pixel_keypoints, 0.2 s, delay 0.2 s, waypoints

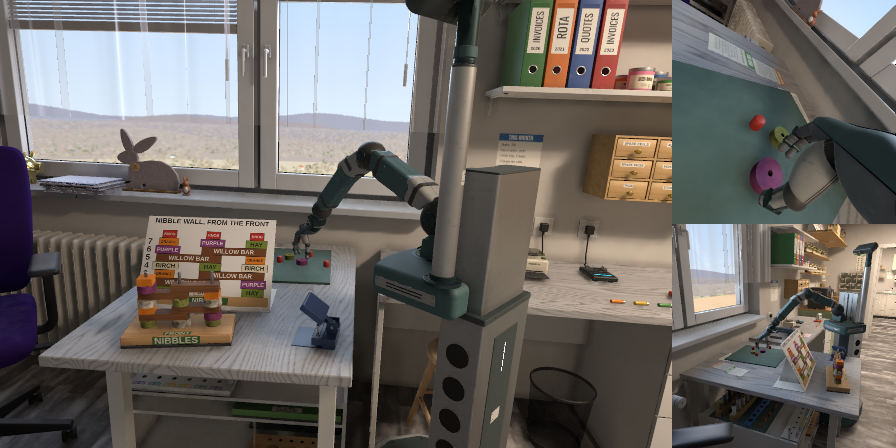R -141 123 1780, -4 97 23, -59 -21 78, 58, tips 15 10 125, 24 83 125, 6 83 125. Base. Camera 1341, 4 -97 -23

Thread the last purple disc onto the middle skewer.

R466510503469554507462548500t500507500i500491500m500491500 B500500500
